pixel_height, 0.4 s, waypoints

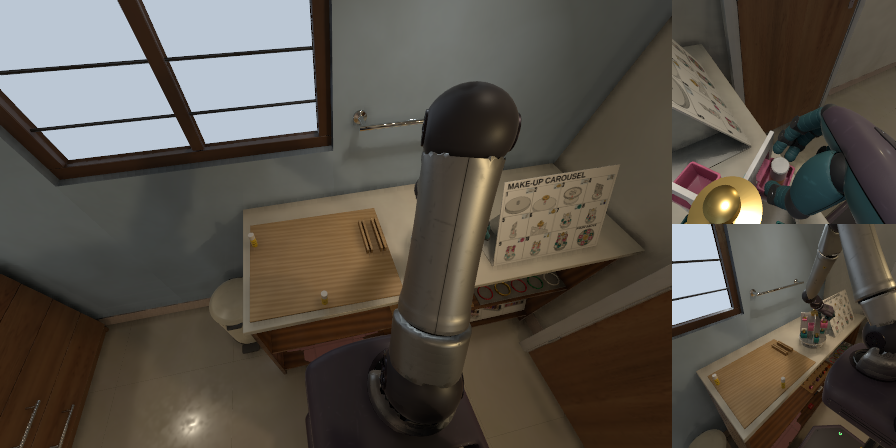R 390 634 479, 33 87 36, 77 -2 -64, 29, tips 15 25 124, 24 69 125, 6 69 125, -10 41 63, -22 41 57. Base. Head -11 52. Camera 852, 0 79 61, 100 0 0

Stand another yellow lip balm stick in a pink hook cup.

R454237238478464511503t500498500i500501500m500501500r500499502l501499502 B500500500 E501500
